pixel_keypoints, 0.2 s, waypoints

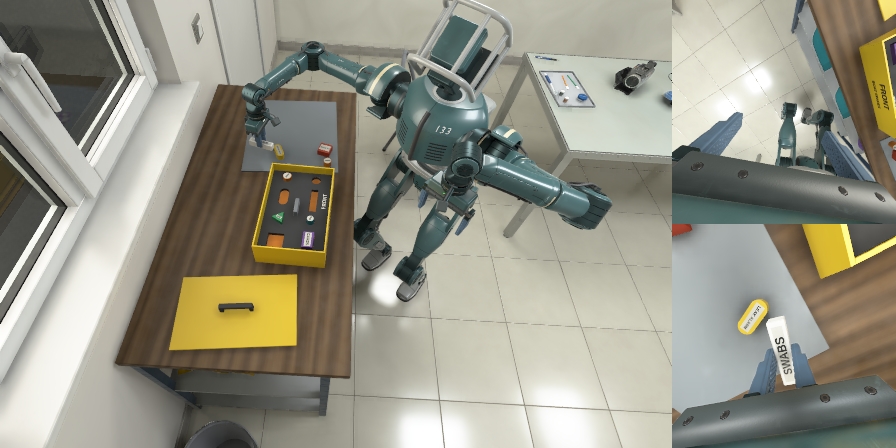R -284 -314 1433, -4 57 82, -31 77 -55, 21. L 273 -20 986, -4 57 82, -71 -60 38, 110. Base. Camera 1107, 4 -57 -82

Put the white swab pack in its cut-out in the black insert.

R426338474431373474428380479 L616442500 B500500500
